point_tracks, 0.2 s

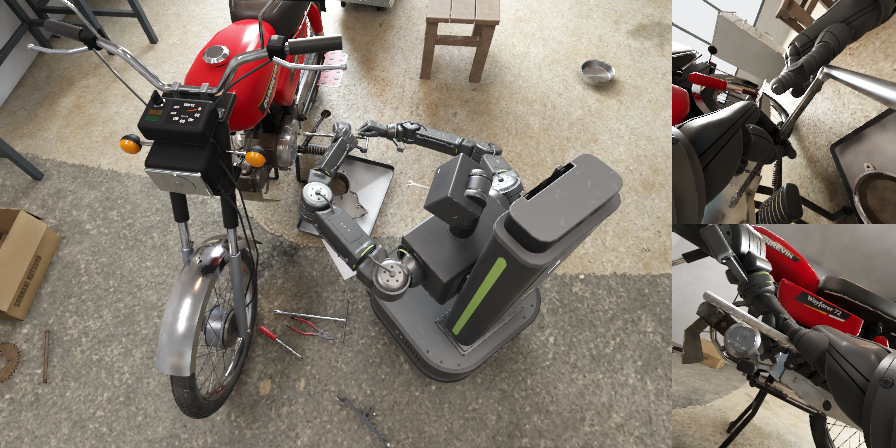R 79 -321 1595, -83 39 41, -56 -56 -61, 0, tips 53 81 66, 19 40 56, 4 40 52, -10 37 46, -24 37 43. L 22 -320 1591, -19 25 95, -15 95 -28, 0, tips 10 -46 97, 18 -24 94, 5 -39 52, -8 -36 47, -19 -35 43. Base. Camera 1551, -7 -47 -88
0: (383.8, 122.4, 1.546)
1: (357.4, 139.6, 1.601)
2: (354.5, 136.0, 1.588)
3: (0.053, 0.081, 0.066)
4: (0.019, 0.040, 0.056)
5: (0.004, 0.040, 0.052)
6: (-0.010, 0.037, 0.046)
7: (-0.024, 0.037, 0.043)
10: (347.9, 122.8, 1.477)
11: (340.4, 140.3, 1.588)
12: (341.2, 135.5, 1.594)
13: (0.010, -0.046, 0.097)
14: (0.018, -0.024, 0.094)
15: (0.005, -0.039, 0.052)
16: (-0.008, -0.036, 0.047)
17: (-0.019, -0.035, 0.043)
base: (0.000, 0.000, 0.000)

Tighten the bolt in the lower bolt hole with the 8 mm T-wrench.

0: (385.8, 124.9, 1.592)
1: (360.0, 142.8, 1.638)
2: (357.2, 139.0, 1.628)
3: (0.053, 0.081, 0.067)
4: (0.019, 0.040, 0.052)
5: (0.004, 0.041, 0.049)
6: (-0.010, 0.039, 0.044)
7: (-0.025, 0.039, 0.042)
10: (351.3, 123.0, 1.515)
11: (343.5, 141.7, 1.624)
12: (344.3, 137.2, 1.630)
13: (0.018, -0.071, 0.079)
14: (0.023, -0.005, 0.073)
15: (0.005, -0.039, 0.053)
16: (-0.009, -0.035, 0.047)
17: (-0.018, -0.034, 0.044)
